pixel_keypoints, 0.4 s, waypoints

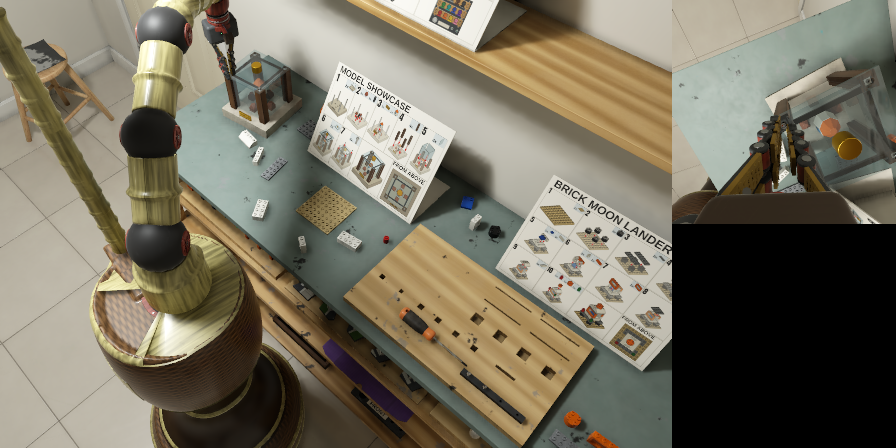R -332 -477 1721, 1 59 81, 88 -40 28, 8. Base. Camera 1298, -1 -59 -81

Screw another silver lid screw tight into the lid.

R384220501389269505393271497 B500500500
